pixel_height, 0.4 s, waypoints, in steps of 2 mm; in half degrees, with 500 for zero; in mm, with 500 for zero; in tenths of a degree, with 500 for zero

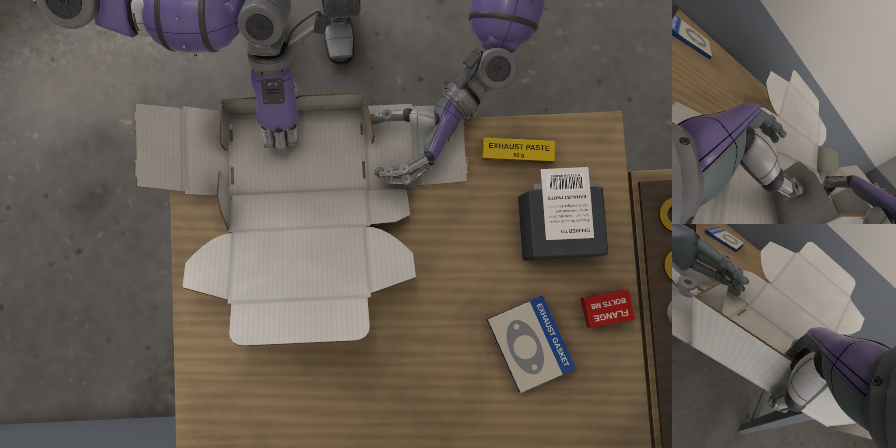R -88 1241 306, 0 100 -3, 5 -3 -100, 46, tips 15 16 125, 21 79 125, 4 76 125, -12 78 122. L 67 1204 254, -99 13 -10, -10 0 99, 73, tips 14 -1 124, 21 -89 126, 4 -89 125, -12 -90 122. Base. Camera 2057, -1 99 10, 100 1 0

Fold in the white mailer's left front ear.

R286119403504500501501t500500500i500493500m500510503r500500500 L345140426500523499495t501495500i500500500m500500500r500500500 B500500500
